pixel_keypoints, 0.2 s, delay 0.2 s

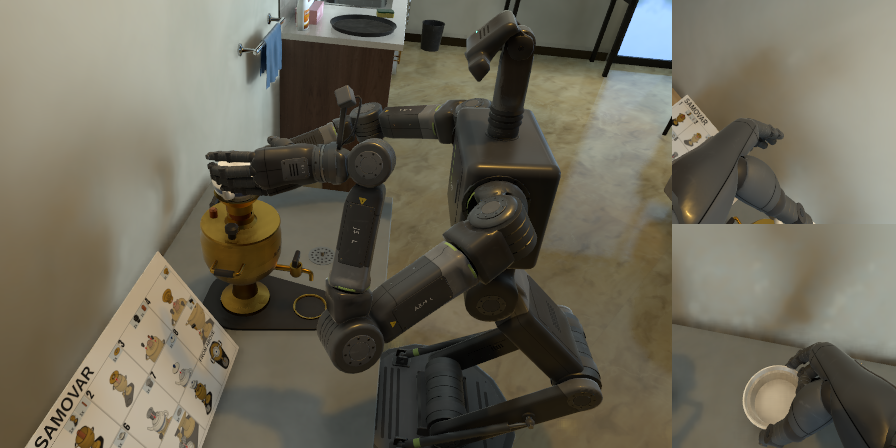R -318 -16 1448, -12 99 -4, -99 -12 6, 55, tips 14 -3 125, 15 92 126, 6 44 66, -10 40 59, -21 40 54. L -153 -123 829, -66 -27 70, 74 -36 57, 96, tips 15 12 123, 21 -106 124, 4 -106 125, -13 -107 122, -28 -104 102. Base. Camera 921, 6 -80 -60

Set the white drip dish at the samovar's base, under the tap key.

R395414485400478485380474485t501513502i501486501m500501496r499502497l500501498 L450409500 B500500500
